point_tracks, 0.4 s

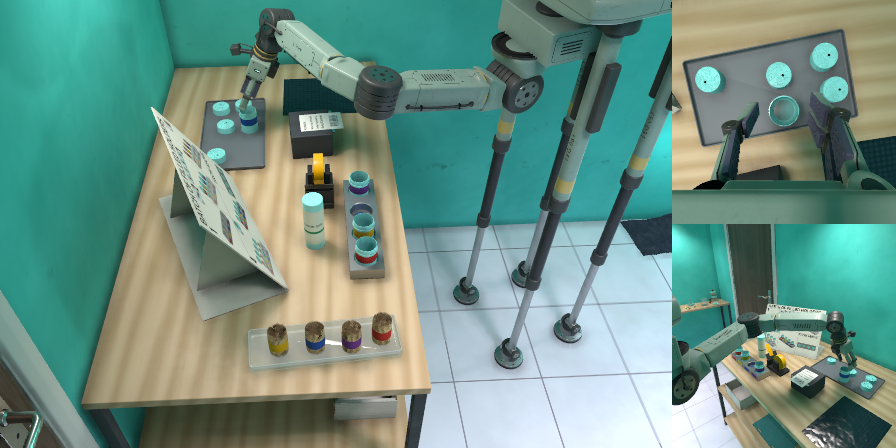R -246 -348 1676, -41 62 67, 12 -69 71, 64. Base. Camera 1031, -2 -71 -70
0: (259.7, 61.8, 1.596)
1: (242.1, 105.0, 1.647)
2: (249.0, 88.3, 1.706)
base: (0.000, 0.000, 0.000)

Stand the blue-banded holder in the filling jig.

0: (260.1, 64.8, 1.601)
1: (242.4, 107.6, 1.652)
2: (249.2, 90.9, 1.711)
